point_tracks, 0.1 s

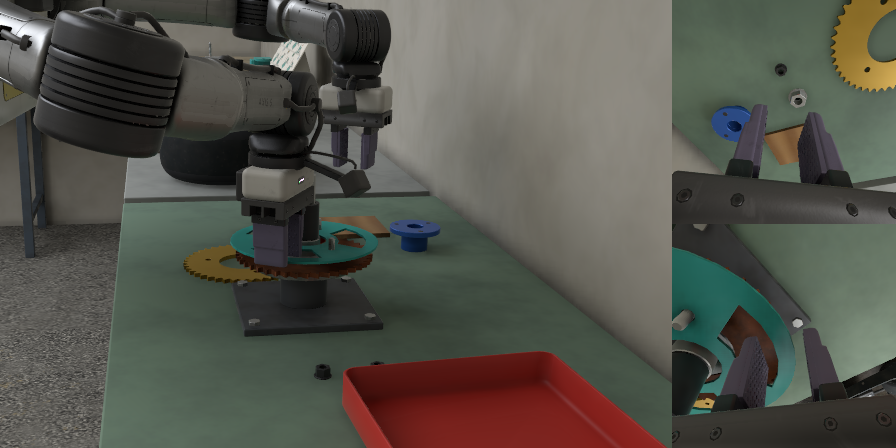R -68 30 1066, -3 96 27, -33 25 -91, 34. L 26 -95 1310, -3 96 27, -95 -11 30, 30. Base. Camera 418, 3 -96 -27
0: (278.5, 148.1, 1.034)
1: (286.1, 242.8, 1.091)
2: (268.3, 255.3, 1.041)
10: (355.7, 73.1, 1.278)
11: (336.6, 155.4, 1.318)
12: (369.7, 158.4, 1.303)
base: (0.000, 0.000, 0.000)

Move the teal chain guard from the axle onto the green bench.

0: (278.8, 149.6, 1.034)
1: (282.3, 246.9, 1.080)
2: (272.8, 253.7, 1.053)
